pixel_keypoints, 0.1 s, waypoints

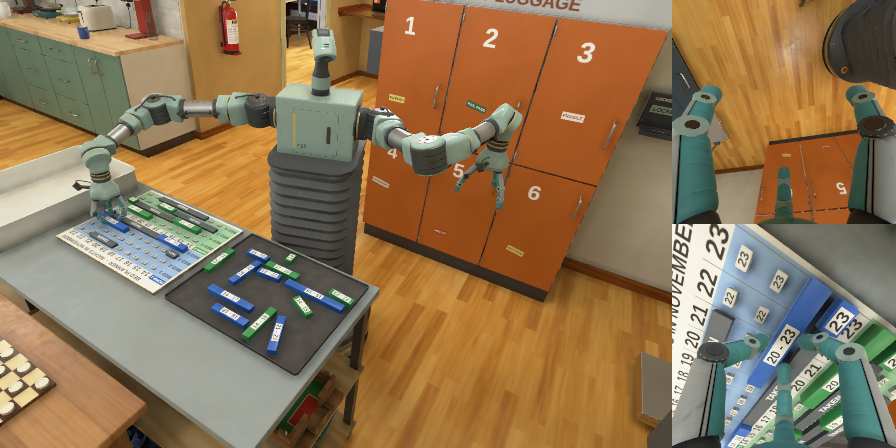R -791 -25 1483, -7 83 55, 51 -45 74, 38, tips 0 -28 146, 23 14 146, -23 14 146. L 474 -104 1348, -6 82 56, -98 -16 13, 142, tips 0 82 147, 71 -41 147, -71 -41 147. Base. Camera 904, 6 -82 -56

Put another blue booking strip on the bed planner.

R267432489266484487284472493t500497500i504501500m497502500 L656399500620445500672456500 B500500500
